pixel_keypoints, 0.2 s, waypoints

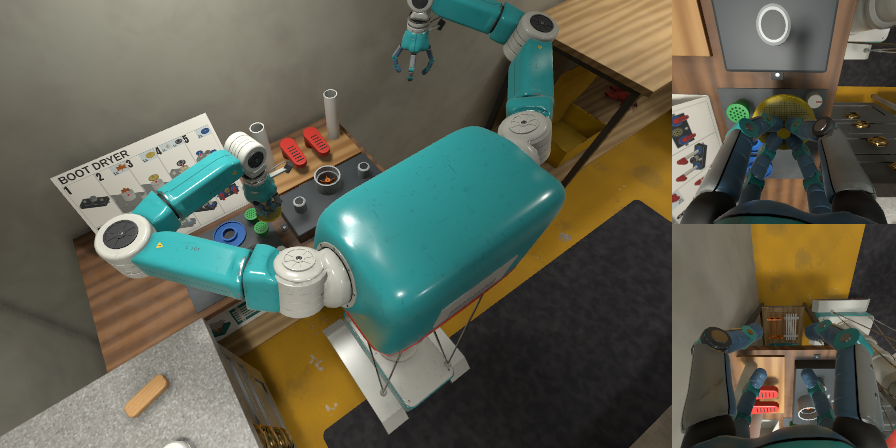R 230 -469 1059, 5 53 85, -22 83 -51, 60, tips 0 -37 123, 37 0 123, 0 37 123, -37 0 123. L -185 -43 939, 6 53 85, 98 14 -15, 8, tips 0 11 123, 11 0 123, 0 -11 123, -10 0 123. Base. Camera 914, -6 -53 -85

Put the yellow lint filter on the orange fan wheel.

R580210500t500500500i500500501m500500501r500500501 L436410512449455512442454511t500487492i480500488m500519488r519500488 B500500500
